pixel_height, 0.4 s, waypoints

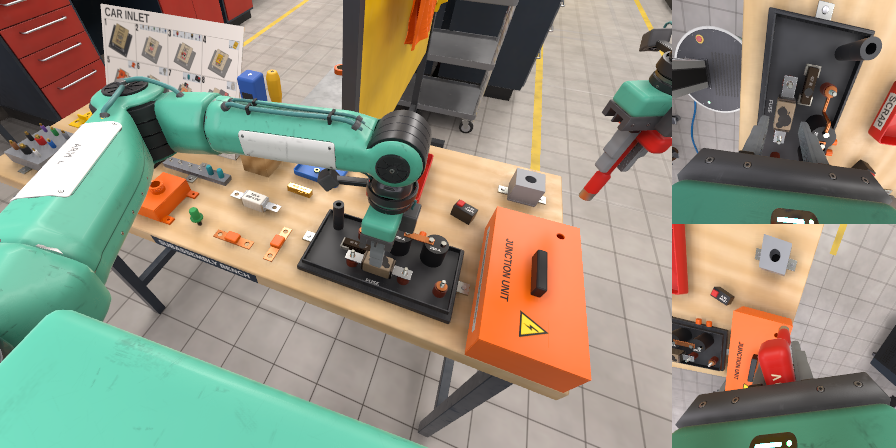R 430 328 395, 0 100 0, 100 0 5, 21. L 76 456 324, 0 100 0, 39 0 92, 43. Base. Camera 544, 0 77 64, 100 0 0

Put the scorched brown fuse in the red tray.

R615161216500500500479 L377261043 B500500500
